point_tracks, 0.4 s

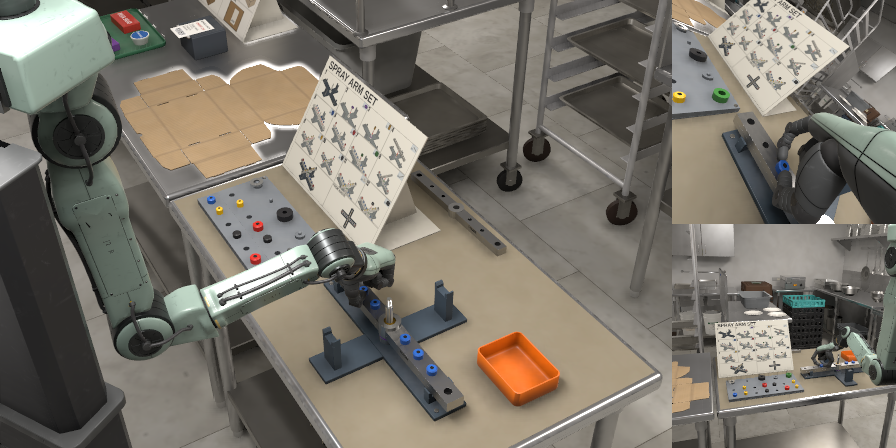R 61 141 1779, 9 74 67, 55 -60 59, 3, tips 20 40 127, 34 70 130, 8 54 76, -13 51 68. Base. Camera 1265, -4 -78 -62
0: (361.8, 250.4, 1.699)
1: (362.7, 297.2, 1.772)
2: (368.8, 289.8, 1.786)
3: (0.020, 0.040, 0.127)
4: (0.034, 0.070, 0.130)
5: (0.008, 0.054, 0.076)
6: (-0.013, 0.051, 0.068)
base: (0.000, 0.000, 0.000)

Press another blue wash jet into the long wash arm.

0: (361.2, 253.6, 1.706)
1: (362.5, 299.8, 1.780)
2: (367.7, 293.4, 1.792)
3: (0.027, 0.059, 0.119)
4: (0.028, 0.054, 0.121)
5: (0.008, 0.053, 0.076)
base: (0.000, 0.000, 0.001)
